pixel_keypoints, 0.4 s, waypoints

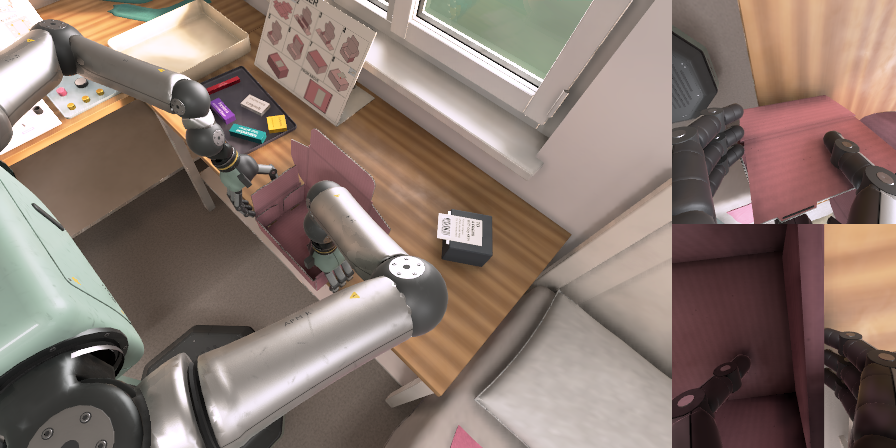R -21 117 958, 3 50 87, 65 65 -39, 69, tips 0 -43 145, 23 43 147, 0 44 147, -23 43 147. L -191 -75 964, 34 44 83, 77 -64 3, 80, tips 0 50 145, 23 -48 147, 0 -48 147, -23 -49 146. Base. Camera 1696, 3 -49 -87

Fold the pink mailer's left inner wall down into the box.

R487538517479551517504590508t500487501i500501500m500500500r500500500 L396430485437447491407492480t500500500m500500500r500501500 B500500500
